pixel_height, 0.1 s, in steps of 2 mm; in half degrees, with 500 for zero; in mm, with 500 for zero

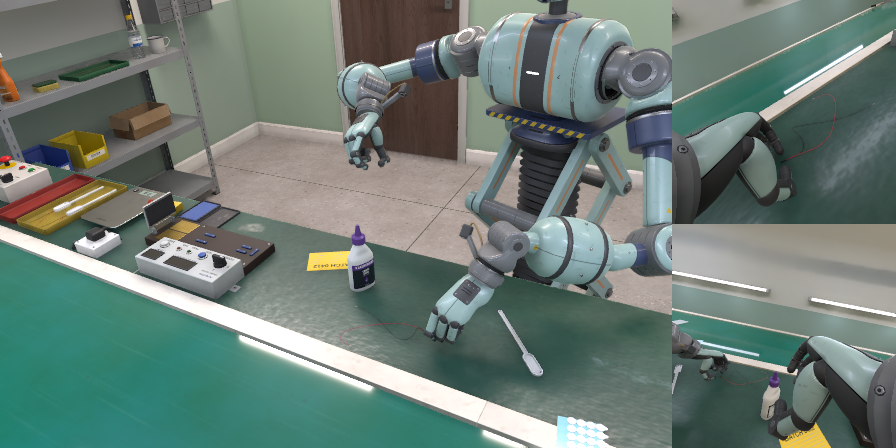R 36 510 1117, 18 86 -47, -62 -27 -74, 28, tips 16 17 107, 16 77 108, 6 44 75, -10 40 66. L 135 724 813, -17 97 19, 74 -1 68, 9, tips 18 -30 106, 18 -64 108, 6 -43 74, -10 -40 66. Camera 1488, -5 50 87, 100 10 0

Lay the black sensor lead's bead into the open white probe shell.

R373169489500500500501t500500500i500500500m500500500r500500500 L441338377500500500501t500500500i500499500m500500501r500500499
